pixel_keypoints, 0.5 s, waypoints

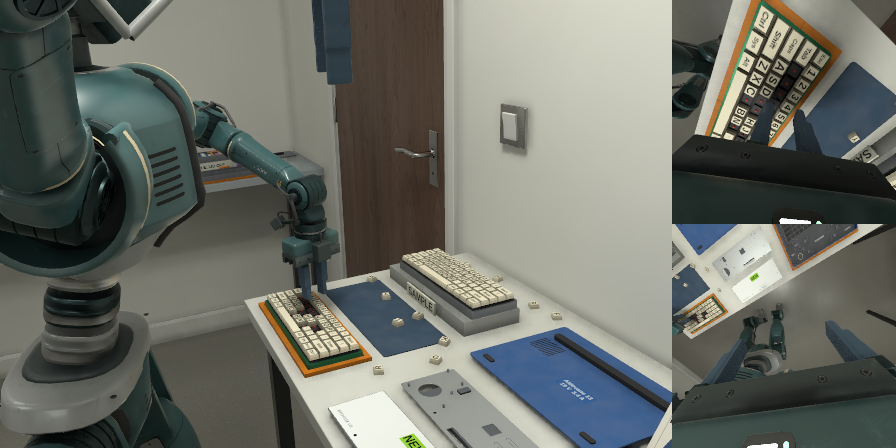R -3 -147 584, 6 95 32, 10 31 -94, 110. L -44 135 1299, 6 94 32, 77 -25 58, 28. Base. Camera 599, -6 -95 -32

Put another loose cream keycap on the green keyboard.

R486097500 L536510544539582548539596536 B500500500
